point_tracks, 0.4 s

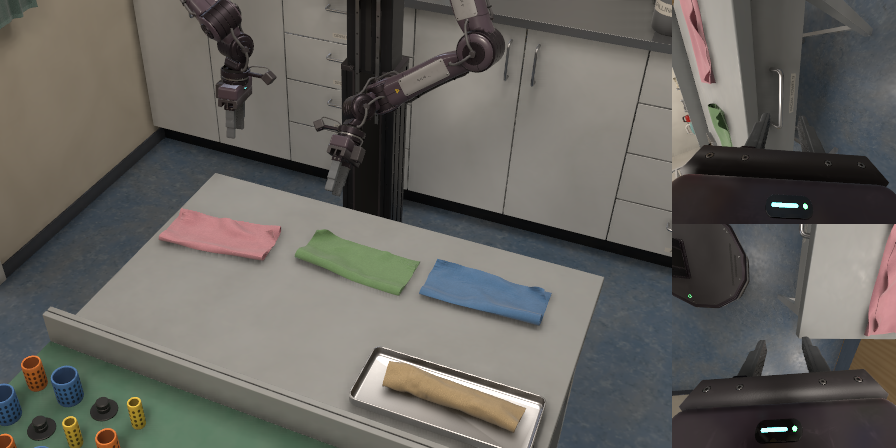R -244 -232 2115, -6 87 48, -25 46 -85, 51. L -6 -86 2122, -30 95 -9, 35 20 92, 40. Base. Camera 2069, -1 -78 -62
0: (234.5, 80.4, 2.057)
1: (239.4, 122.3, 2.145)
2: (229.4, 132.9, 2.085)
10: (347.4, 141.2, 2.134)
11: (336.9, 190.4, 2.150)
12: (328.3, 184.6, 2.095)
base: (0.000, 0.000, 0.000)

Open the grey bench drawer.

0: (234.3, 80.6, 2.057)
1: (239.3, 122.5, 2.145)
2: (229.2, 133.1, 2.085)
10: (343.3, 165.1, 2.156)
11: (329.1, 212.9, 2.148)
12: (323.2, 203.2, 2.095)
